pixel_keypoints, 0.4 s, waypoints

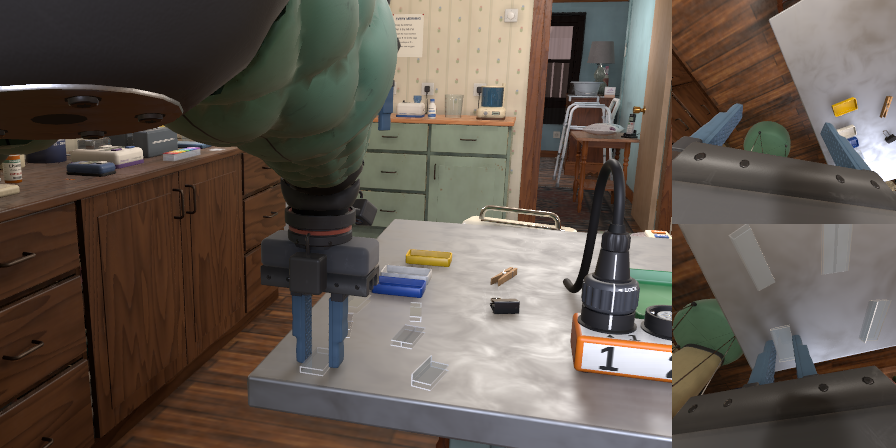R -16 132 684, -1 97 23, 95 8 -31, 24. L 47 -183 1169, -1 97 23, 59 19 -78, 110. Camera 300, 1 -97 -23

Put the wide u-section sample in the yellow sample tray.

R491455512477618513506627510 L527241500549349500503341500
